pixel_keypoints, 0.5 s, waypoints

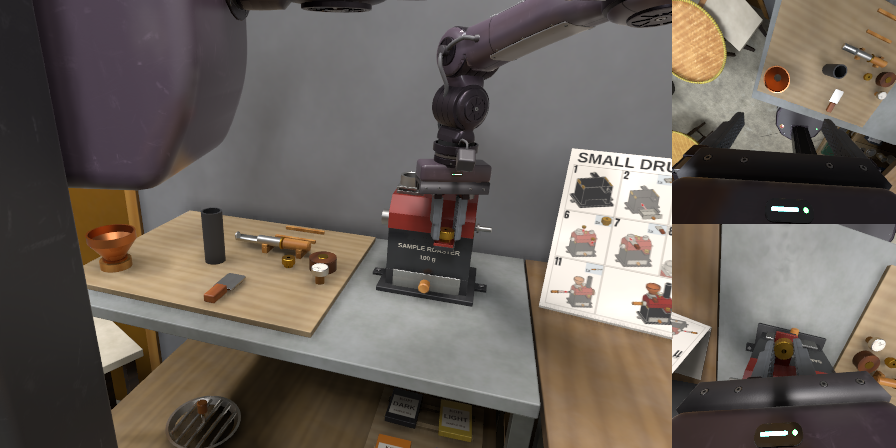R 186 13 787, -2 93 36, -100 -1 -2, 25. L -413 -224 800, -2 93 36, 100 4 -5, 110. Base. Camera 439, 2 -93 -36

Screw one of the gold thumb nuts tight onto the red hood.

R615405499620514477595502522 L249191500297306500225303500 B500500500
